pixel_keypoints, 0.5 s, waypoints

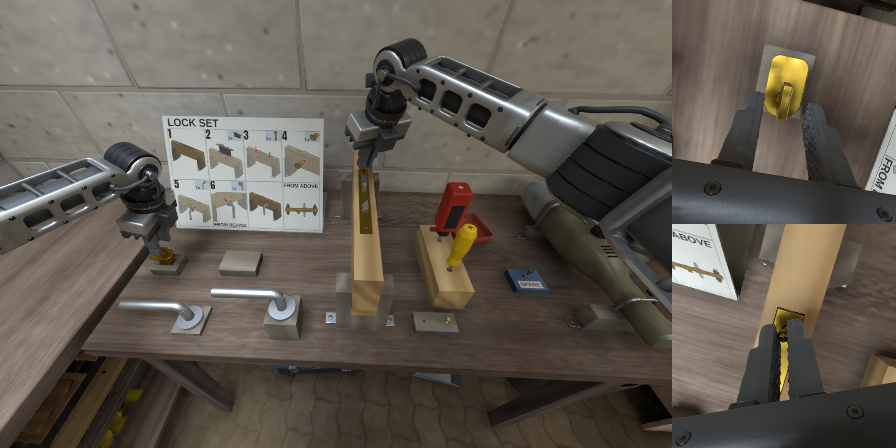R 64 -137 561, -15 46 87, 90 -29 31, 8. L -397 43 576, -26 69 68, 4 -70 72, 30. Base. Head 2 44. Camera 1342, 0 -72 -69

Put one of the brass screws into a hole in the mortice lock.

R543344513523412513531409509 L314479525328530503324540541 B500500500
